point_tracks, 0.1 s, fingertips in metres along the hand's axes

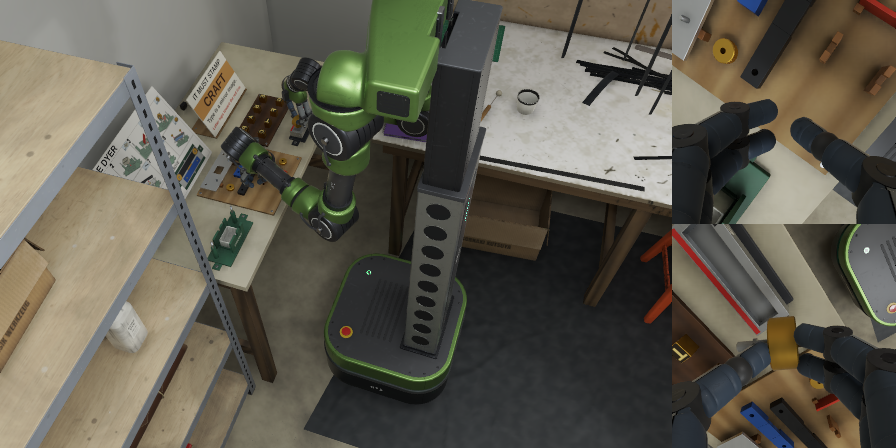R -125 -352 2067, 4 58 81, 66 60 -46, 15, tips 0 -16 145, 12 15 146, -12 15 146. L -247 -133 1947, -22 39 90, 97 -2 25, 9, tips 0 13 145, 12 -13 147, -12 -13 146. Base. Camera 2369, -4 -58 -81
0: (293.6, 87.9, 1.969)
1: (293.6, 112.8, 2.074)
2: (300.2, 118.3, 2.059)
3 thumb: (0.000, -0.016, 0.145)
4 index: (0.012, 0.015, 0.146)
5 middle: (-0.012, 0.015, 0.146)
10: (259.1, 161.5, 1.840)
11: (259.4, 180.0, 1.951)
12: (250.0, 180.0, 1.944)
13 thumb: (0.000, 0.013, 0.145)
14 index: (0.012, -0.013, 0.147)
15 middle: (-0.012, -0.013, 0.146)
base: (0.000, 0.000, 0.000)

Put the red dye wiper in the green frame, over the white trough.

0: (293.6, 87.7, 1.969)
1: (294.9, 113.8, 2.071)
2: (298.8, 117.0, 2.062)
3 thumb: (0.000, -0.003, 0.140)
4 index: (0.012, 0.002, 0.140)
5 middle: (-0.012, 0.003, 0.140)
10: (258.4, 145.5, 1.874)
11: (266.5, 168.7, 1.978)
12: (258.0, 172.2, 1.971)
13 thumb: (0.000, 0.013, 0.146)
15 middle: (-0.012, -0.012, 0.147)
